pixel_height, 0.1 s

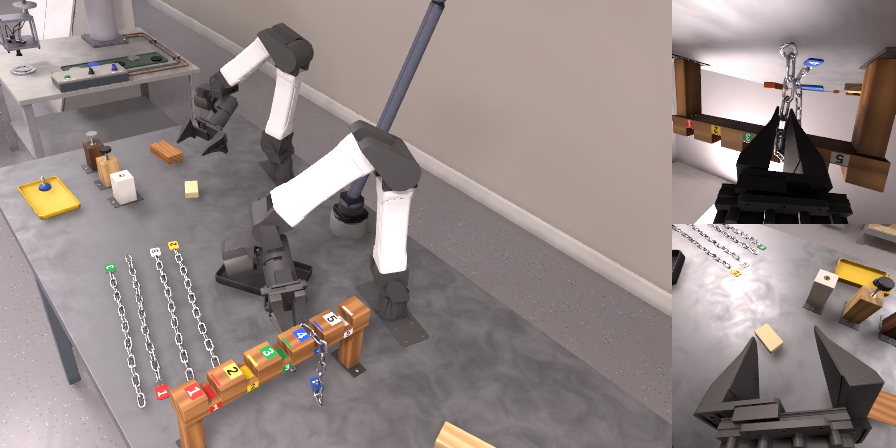R -333 723 1329, -40 52 -75, -92 -24 33, 75. L -17 763 682, 29 43 -86, 96 -9 27, 14. Camera 839, 5 58 81, 100 -8 0

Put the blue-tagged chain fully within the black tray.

L290332096500508502490
